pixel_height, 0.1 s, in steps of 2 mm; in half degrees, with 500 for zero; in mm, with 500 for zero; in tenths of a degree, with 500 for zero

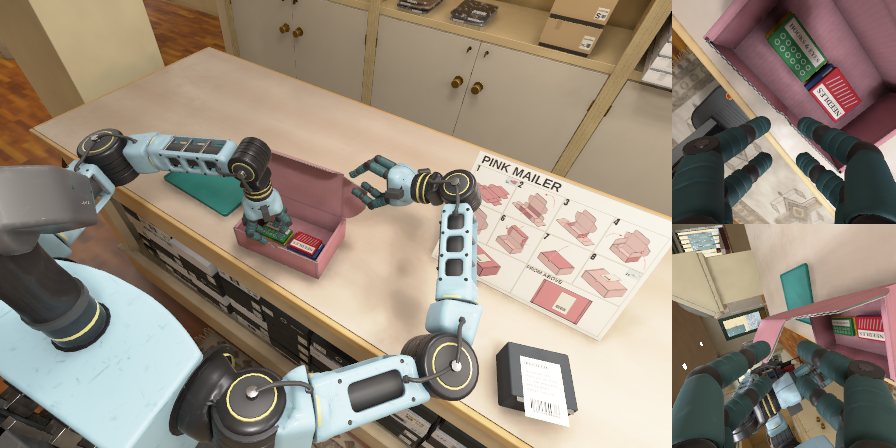R 66 538 600, -78 34 52, 15 91 -38, 22, tips 19 -19 131, 19 19 131, -19 19 131, -19 -19 131. L -144 668 559, 5 100 4, 93 -6 36, 22, tips 18 19 131, 19 -19 131, -19 -19 130, -19 19 131. Base. Camera 1701, 2 75 66, 100 -2 0

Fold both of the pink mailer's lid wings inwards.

R366180579520482471501t500499500i500500500m500500500r500499500 L252222521499539504501t500501500i500500500m500500500r500500500 B500500500
